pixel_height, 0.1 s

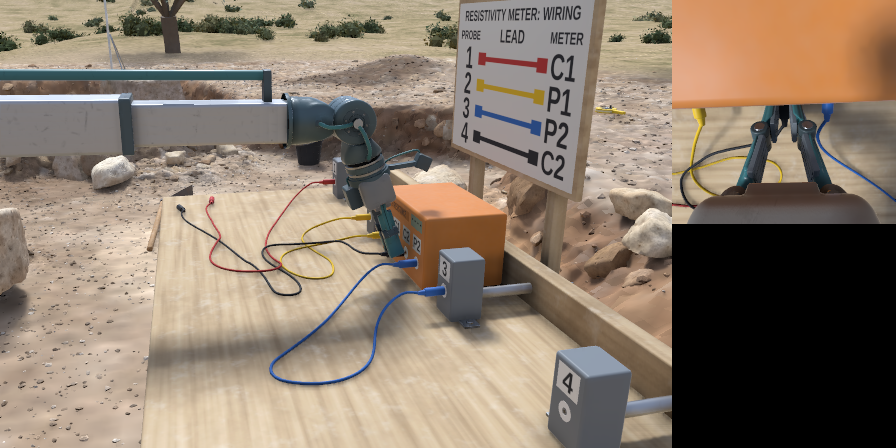R 96 356 1001, 33 94 8, 23 0 -97, 12. Base. Camera 411, 0 30 95, 100 0 0

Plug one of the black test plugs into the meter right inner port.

R400244054501500497488 B500500500
